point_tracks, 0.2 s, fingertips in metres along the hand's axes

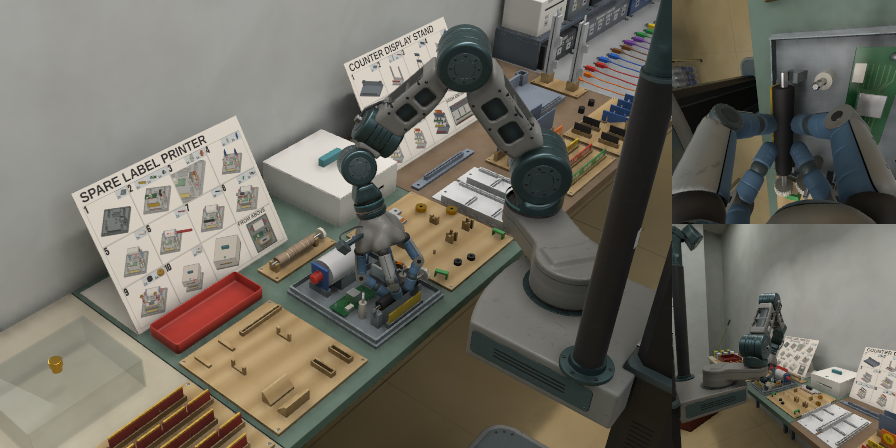R 119 126 1685, 30 91 28, 1 -30 95, 27, tips 0 -23 156, 23 0 156, 0 23 156, -24 0 156. Base. Camera 1130, 2 -82 -58
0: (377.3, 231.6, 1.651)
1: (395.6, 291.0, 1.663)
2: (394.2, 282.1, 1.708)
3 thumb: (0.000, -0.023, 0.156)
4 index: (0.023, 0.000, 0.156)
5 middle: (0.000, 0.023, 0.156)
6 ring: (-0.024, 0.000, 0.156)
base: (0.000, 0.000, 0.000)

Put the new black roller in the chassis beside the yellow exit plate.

0: (377.2, 233.6, 1.655)
1: (395.2, 291.4, 1.673)
2: (394.2, 285.3, 1.704)
3 thumb: (0.000, -0.012, 0.150)
4 index: (0.004, 0.000, 0.146)
5 middle: (0.000, 0.003, 0.146)
6 ring: (-0.004, 0.000, 0.146)
